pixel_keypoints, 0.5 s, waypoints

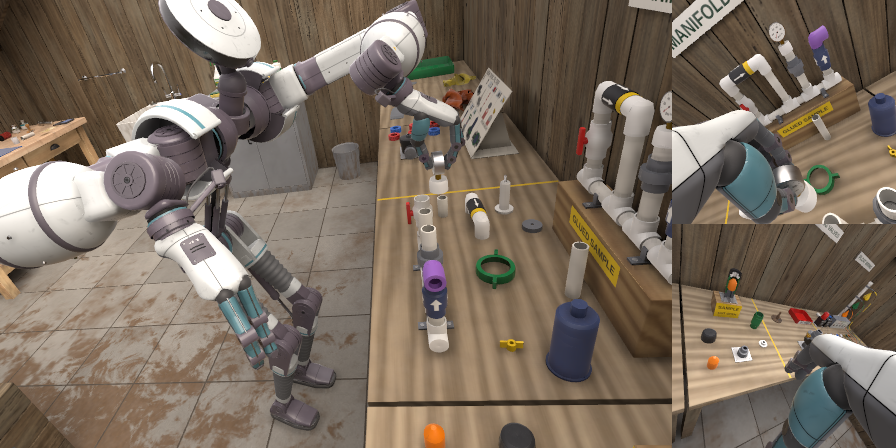R -142 153 610, 19 83 52, 60 32 -73, 119, tips 21 -14 152, 30 130 154, 6 130 155. L 235 -146 920, 18 83 53, -98 15 10, 17, tips 21 -37 153, 34 -74 155, 9 -75 154. Base. Camera 757, -18 -84 -52

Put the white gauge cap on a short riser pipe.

R380556501389616501428685501t500500500i500500500m500500500 L590341382589426389600423390t501485496i499508497m499507497 B500500500
